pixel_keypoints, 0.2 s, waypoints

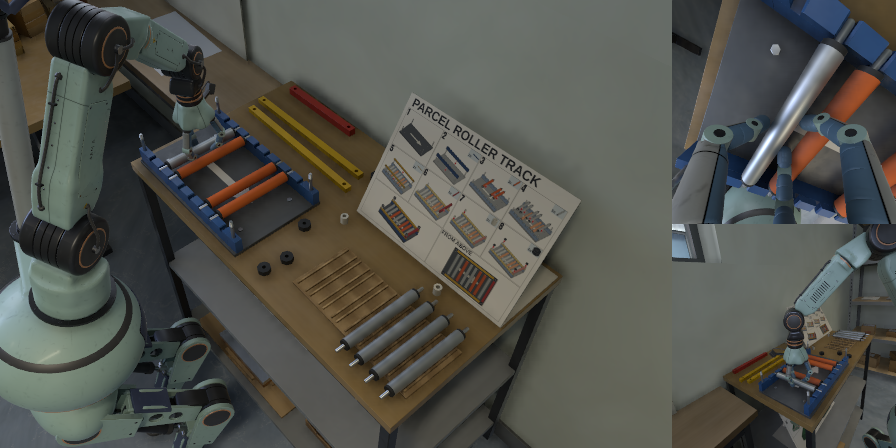R -327 -184 1583, 1 65 76, 65 57 -50, 40, tips 0 -27 148, 25 14 147, -24 15 147. Base. Camera 1108, 0 -66 -75

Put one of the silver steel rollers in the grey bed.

R357328500357375501373397498t500497499i505503500m493503500 B500500500
